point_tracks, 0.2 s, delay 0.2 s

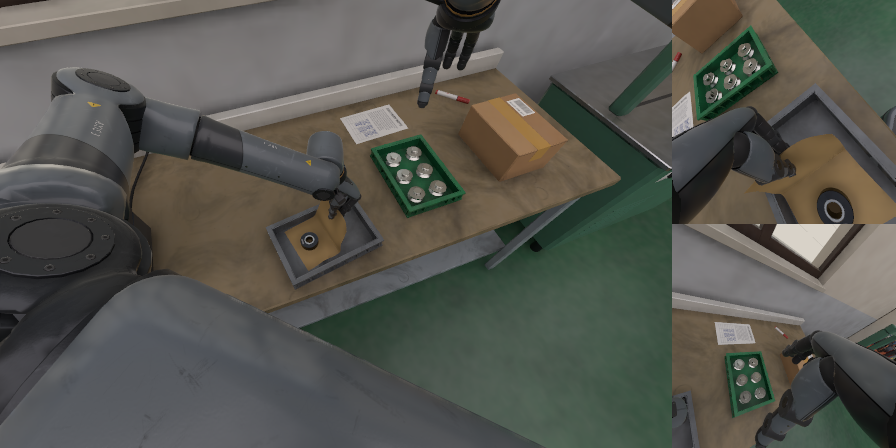R 159 -239 469, 0 51 86, 41 -78 47, 96, tips 17 -13 122, 29 106 123, 6 107 125, -18 107 121. L 0 -27 769, -36 63 69, -80 17 -57, 0, tips 16 -36 125, 24 -52 125, 6 -51 125, -13 -49 122. Camera 1545, 0 -51 -86
0: (459.8, -12.8, 0.365)
1: (423.0, 97.2, 0.441)
2: (440.7, 58.4, 0.496)
3: (0.017, -0.013, 0.122)
4: (0.029, 0.106, 0.123)
5: (0.006, 0.107, 0.125)
6: (-0.018, 0.107, 0.121)
10: (353.0, 180.3, 0.686)
11: (332.0, 213.5, 0.763)
12: (338.0, 212.3, 0.775)
13: (0.016, -0.036, 0.125)
14: (0.024, -0.052, 0.125)
15: (0.006, -0.051, 0.125)
16: (-0.013, -0.049, 0.122)

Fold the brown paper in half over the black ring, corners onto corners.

0: (459.8, -12.8, 0.365)
1: (422.9, 97.2, 0.441)
2: (440.7, 58.4, 0.496)
4: (0.029, 0.106, 0.124)
10: (346.7, 180.3, 0.673)
11: (328.9, 213.7, 0.756)
12: (335.2, 212.2, 0.767)
13: (0.019, -0.054, 0.119)
14: (0.023, -0.042, 0.122)
15: (0.006, -0.046, 0.123)
16: (-0.013, -0.048, 0.121)
